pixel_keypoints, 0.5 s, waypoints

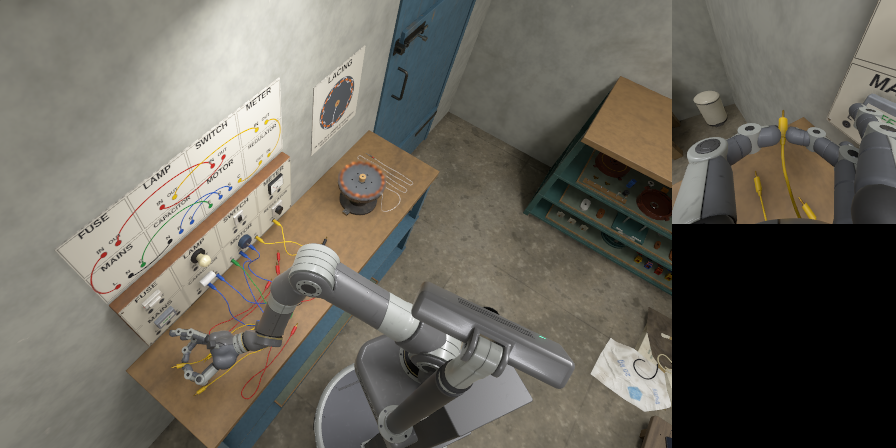R -458 422 1330, -93 35 8, -27 -83 48, 5, tips 0 -16 158, 30 94 177, 0 12 161, -30 95 177. Base. Camera 2381, 7 -53 -85

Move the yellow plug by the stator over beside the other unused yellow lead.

R389686529360715542358708537t500510494i500501500m500482488r500500500 B500500500
